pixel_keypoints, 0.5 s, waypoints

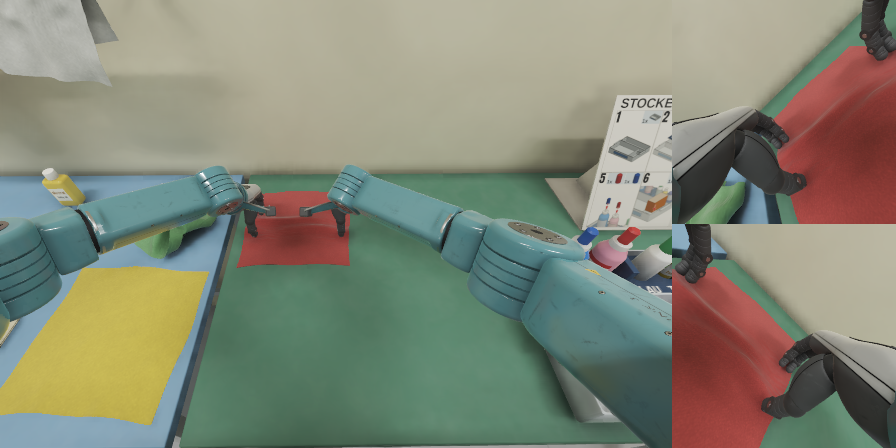R 11 -8 748, 0 66 75, -2 -75 66, 53, tips 15 13 125, 21 81 125, 4 81 126. L -192 -7 747, 0 66 75, 3 75 -66, 54, tips 15 -13 124, 21 -81 125, 4 -81 125. Base. Head 0 49. Camera 576, 0 -66 -75

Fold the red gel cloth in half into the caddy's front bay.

R504439503504514499503477505t500500500i500500500m500500500 L410440504418515501423478507t500500500i500500500m500500500 B500500500 E499500
